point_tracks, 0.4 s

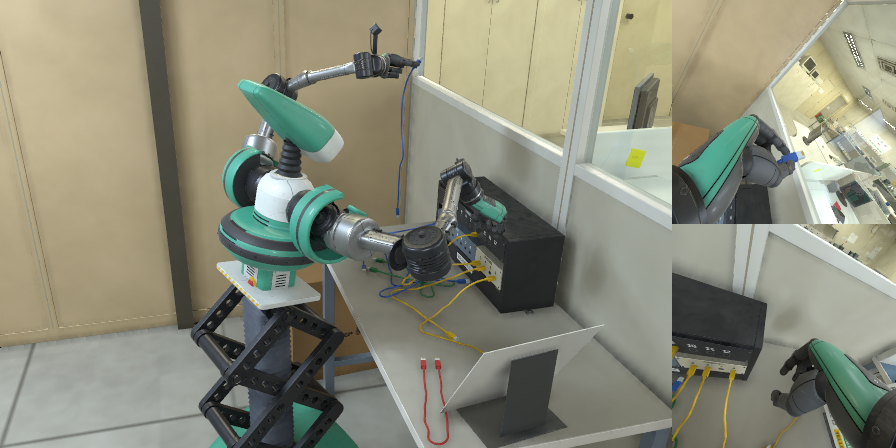R 418 27 1721, 2 81 59, 99 4 -10, 14, tips 15 26 124, 16 67 126, 6 44 74, -10 40 66, -22 39 59. L 238 -491 1924, 95 5 29, 26 36 -89, 1, tips 16 -35 124, 16 -58 125, 7 -45 63, -10 -43 56, -22 -42 51. Base. Camera 1776, 0 -91 -41
0: (492.9, 196.3, 1.650)
1: (481.1, 232.5, 1.722)
2: (493.9, 233.1, 1.719)
3: (0.015, 0.026, 0.124)
4: (0.016, 0.067, 0.126)
5: (0.006, 0.044, 0.074)
6: (-0.010, 0.040, 0.066)
7: (-0.022, 0.039, 0.059)
10: (376.0, 57.7, 1.888)
11: (414.0, 63.1, 1.914)
12: (411.4, 62.2, 1.933)
13: (0.016, -0.035, 0.124)
14: (0.016, -0.058, 0.125)
15: (0.007, -0.045, 0.063)
16: (-0.010, -0.043, 0.056)
17: (-0.022, -0.042, 0.051)
base: (0.000, 0.000, 0.000)

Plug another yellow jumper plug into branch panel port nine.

4: (0.015, 0.067, 0.126)
7: (-0.021, 0.039, 0.059)
10: (376.1, 57.7, 1.888)
11: (413.9, 63.1, 1.915)
12: (411.5, 62.2, 1.933)
13: (0.019, -0.058, 0.115)
14: (0.020, -0.037, 0.115)
16: (-0.011, -0.043, 0.056)
17: (-0.022, -0.042, 0.050)
